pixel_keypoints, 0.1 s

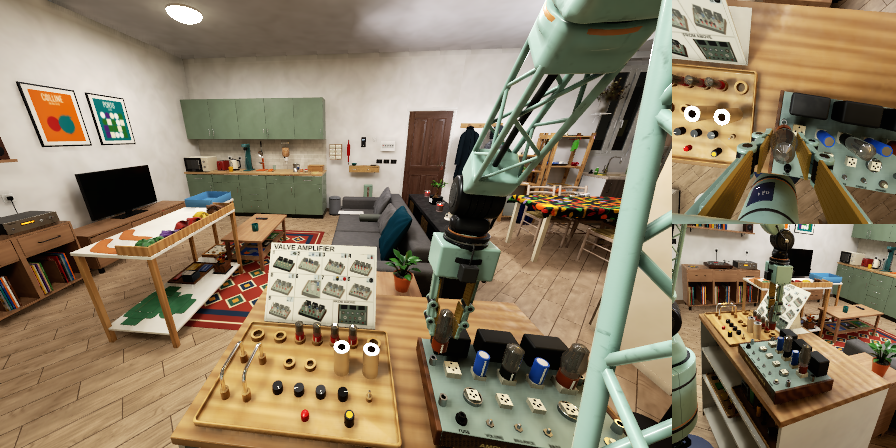R 277 260 613, -3 94 35, 99 8 -12, 45. Base. Head -17 20. Camera 1545, 0 -94 -34

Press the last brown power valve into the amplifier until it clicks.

R629604497608661495630665495 B500500500
